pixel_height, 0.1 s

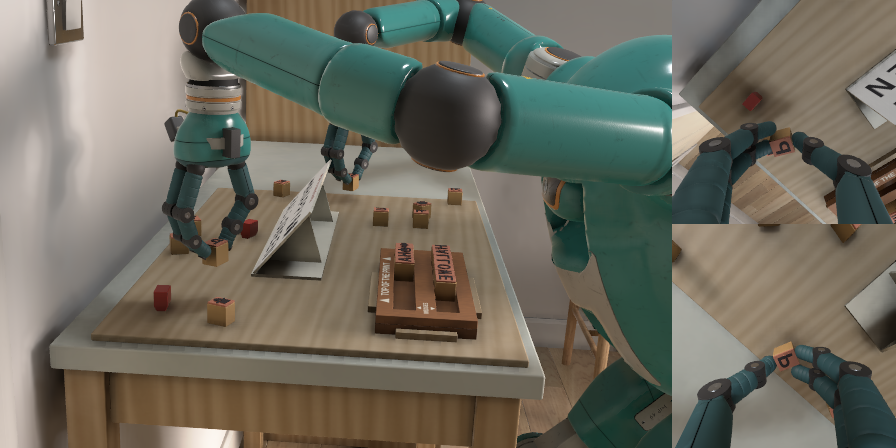R 36 325 1446, 0 100 0, -71 0 -70, 17, tips 0 -16 145, 12 20 147, -12 15 146. L -130 293 934, -1 100 0, 75 1 67, 18, tips 0 17 145, 12 -16 146, -12 -19 147. Base. Camera 382, 1 28 96, 100 -3 0

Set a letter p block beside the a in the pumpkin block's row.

R352157088500487498485t500503499i500495499m500500500 L212238089500500500485t500497499i500500500m500504499 B500500500
